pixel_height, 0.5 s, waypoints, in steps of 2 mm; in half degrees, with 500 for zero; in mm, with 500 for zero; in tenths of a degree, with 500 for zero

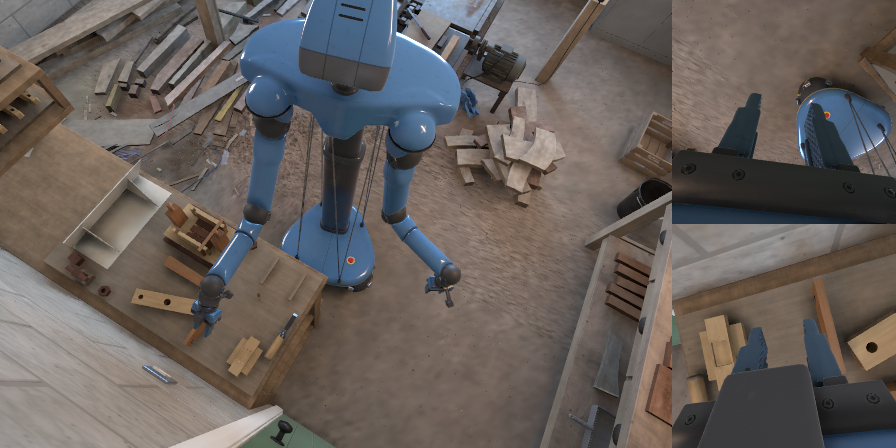R -404 1451 202, -29 83 -48, -83 4 56, 40. L 488 1577 386, 0 100 -1, -100 0 0, 45. Base. Camera 2443, 5 92 39, 100 -5 0

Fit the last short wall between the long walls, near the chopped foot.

R197317465500491506500 L432289433 B500500500
